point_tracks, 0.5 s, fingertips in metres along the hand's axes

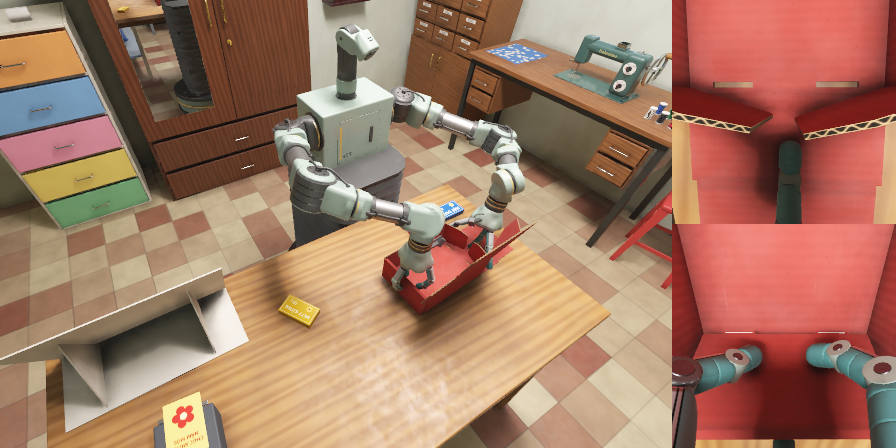R 205 163 1008, -5 72 69, 8 69 -72, 43, tips 0 -28 145, 26 14 145, -27 15 145. L 437 74 1142, -23 82 52, -89 -40 24, 132, tips 0 107 132, 95 -56 130, -3 4 143. Base. Camera 876, 1 -70 -71
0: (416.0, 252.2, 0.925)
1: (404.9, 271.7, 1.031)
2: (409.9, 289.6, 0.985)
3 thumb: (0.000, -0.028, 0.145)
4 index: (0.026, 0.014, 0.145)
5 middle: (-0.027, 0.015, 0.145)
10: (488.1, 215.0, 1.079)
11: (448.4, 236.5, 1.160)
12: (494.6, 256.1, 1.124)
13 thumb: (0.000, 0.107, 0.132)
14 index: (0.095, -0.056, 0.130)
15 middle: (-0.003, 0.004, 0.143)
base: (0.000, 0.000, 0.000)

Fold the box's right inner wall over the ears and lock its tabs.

0: (414.6, 256.0, 0.934)
1: (404.4, 277.3, 1.033)
2: (407.9, 290.3, 1.000)
3 thumb: (0.000, -0.022, 0.144)
4 index: (0.019, 0.011, 0.144)
5 middle: (-0.019, 0.011, 0.143)
10: (487.4, 216.4, 1.082)
11: (446.7, 236.9, 1.166)
12: (495.0, 257.8, 1.127)
14 index: (0.098, -0.056, 0.126)
15 middle: (-0.017, -0.003, 0.151)
